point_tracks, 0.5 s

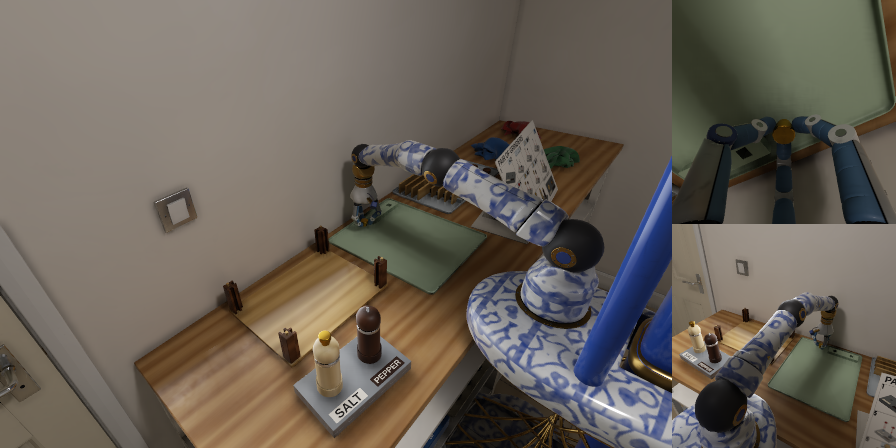R 101 -11 1375, 6 83 56, -97 -8 21, 21, tips 0 -19 146, 17 10 146, -14 8 146. Base. Camera 812, -6 -82 -56
0: (362.7, 190.4, 1.308)
1: (369.0, 220.2, 1.371)
2: (357.7, 219.4, 1.380)
3: (0.000, -0.019, 0.146)
4: (0.017, 0.010, 0.146)
5: (-0.014, 0.008, 0.146)
base: (0.000, 0.000, 0.000)

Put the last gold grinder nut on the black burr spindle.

0: (363.1, 192.4, 1.189)
1: (367.8, 224.3, 1.256)
2: (359.9, 224.5, 1.258)
3: (0.000, -0.006, 0.140)
4: (0.000, -0.002, 0.136)
5: (0.001, 0.000, 0.137)
